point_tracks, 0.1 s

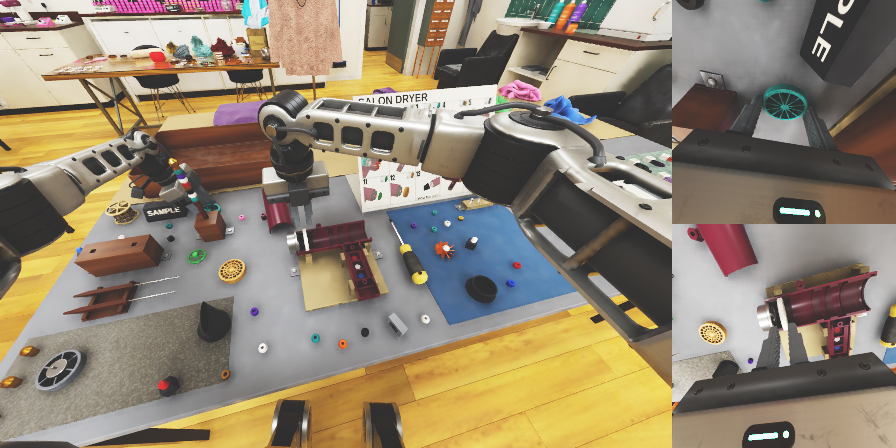R -70 -10 474, 1 68 73, 97 -17 15, 13. L -365 -44 643, 33 58 74, -23 -71 66, 57. Base. Head 1 47. Camera 455, 0 -68 -73
0: (293.8, 169.9, 0.387)
1: (294.1, 219.7, 0.472)
2: (309.5, 217.1, 0.477)
10: (171.4, 176.9, 0.555)
11: (209.7, 199.1, 0.669)
12: (205.8, 217.1, 0.618)
base: (0.000, 0.000, 0.000)
head: (0.024, 0.820)

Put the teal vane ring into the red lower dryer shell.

0: (298.1, 168.9, 0.383)
1: (291.0, 219.7, 0.465)
2: (312.4, 217.1, 0.474)
10: (167.2, 169.7, 0.540)
11: (207.0, 194.3, 0.653)
12: (203.0, 210.8, 0.605)
